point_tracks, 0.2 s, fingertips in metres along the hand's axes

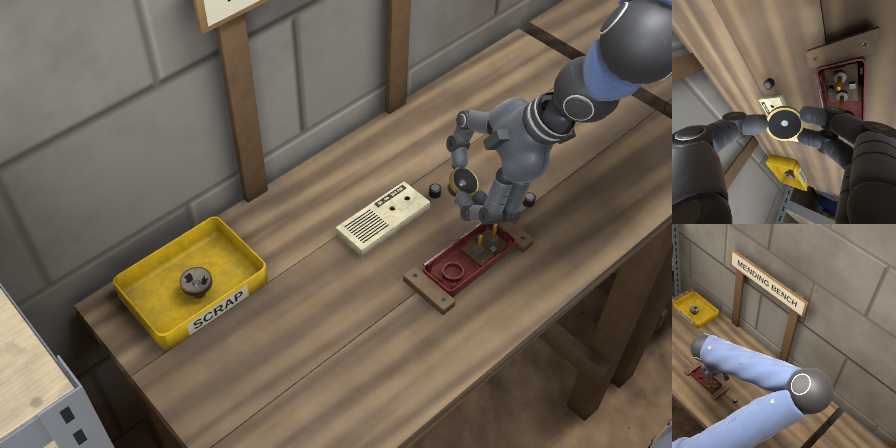R 179 -58 1190, -43 37 82, 24 93 -30, 35, tips 0 -31 158, 15 27 160, -15 28 160. Base. Camera 1820, -3 -65 -76
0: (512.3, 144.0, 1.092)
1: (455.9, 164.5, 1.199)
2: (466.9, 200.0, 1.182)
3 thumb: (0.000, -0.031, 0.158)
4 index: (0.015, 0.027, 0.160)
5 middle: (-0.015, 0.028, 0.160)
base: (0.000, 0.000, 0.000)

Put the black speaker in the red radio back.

0: (496.6, 149.6, 1.074)
1: (451.8, 187.5, 1.179)
2: (465.9, 211.0, 1.165)
3 thumb: (0.000, -0.023, 0.156)
4 index: (0.015, 0.021, 0.157)
5 middle: (-0.015, 0.021, 0.158)
